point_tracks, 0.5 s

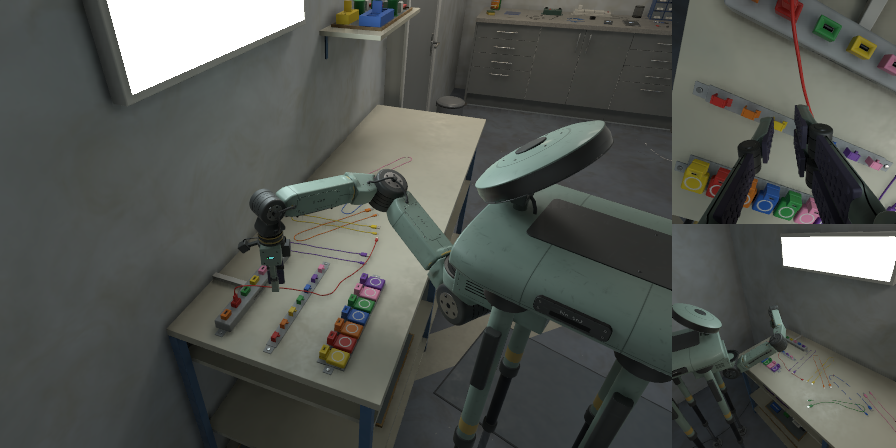R -164 158 1230, 0 81 58, -3 -58 81, 21. Base. Camera 1810, -1 -82 -57
0: (271.1, 246.4, 1.160)
1: (274.2, 286.2, 1.213)
2: (275.4, 276.0, 1.246)
base: (0.000, 0.000, 0.000)

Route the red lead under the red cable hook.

0: (295.1, 253.2, 1.184)
1: (299.6, 291.7, 1.238)
2: (295.8, 282.1, 1.269)
